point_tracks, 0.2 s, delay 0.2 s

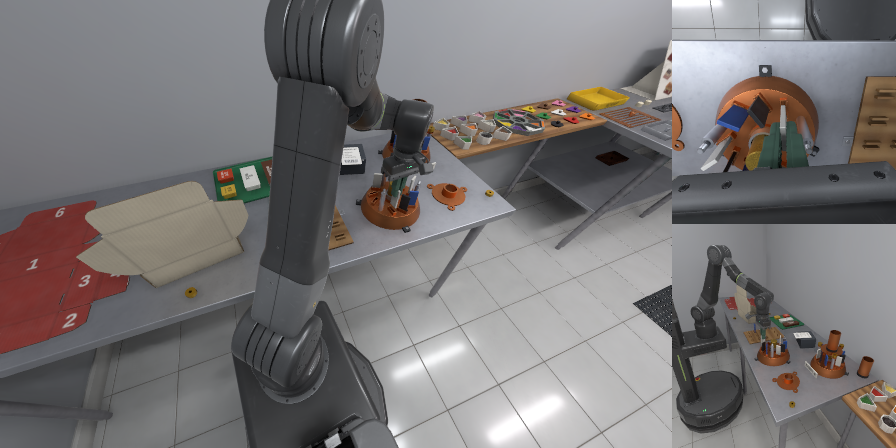R 184 -98 740, 0 65 76, -91 32 -27, 5. Base. Head -26 49. Camera 636, 0 -65 -76
0: (404.3, 156.7, 0.649)
1: (399.3, 189.5, 0.744)
2: (392.3, 191.8, 0.737)
base: (0.000, 0.000, 0.000)
head: (-0.450, 0.863)

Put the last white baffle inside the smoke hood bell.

0: (402.7, 162.5, 0.663)
1: (398.1, 193.9, 0.758)
2: (391.0, 196.4, 0.751)
